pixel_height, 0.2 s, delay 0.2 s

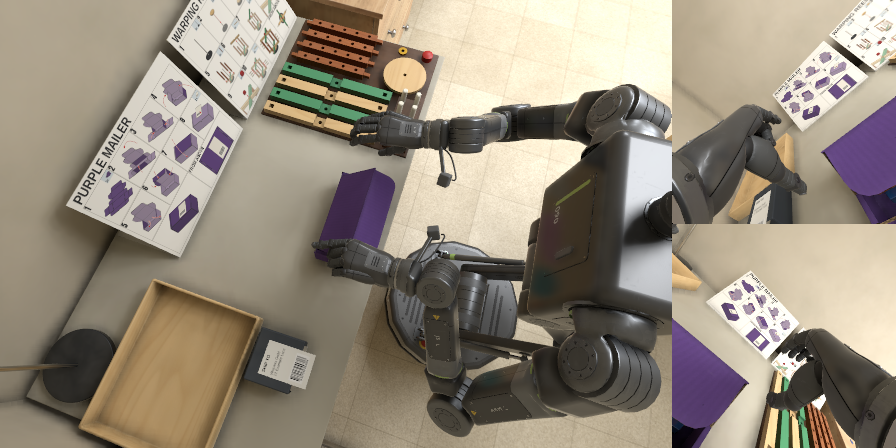R 78 792 454, -53 82 20, -83 -55 8, 68, tips 15 6 124, 21 89 126, 4 88 125, -12 89 122, -27 91 109. L 3 792 185, -56 82 10, 75 55 -35, 71, tips 15 12 123, 15 -105 124, 6 -44 75, -10 -40 70, -21 -39 61. Base. Camera 999, 0 95 31, 100 0 0

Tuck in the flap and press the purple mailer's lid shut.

R371154219482499488487t500507501i500494500m500493500r500493500l500493501 L330257209507505503480t500485501i500516501m500500499r500500496l500500499 B500500500
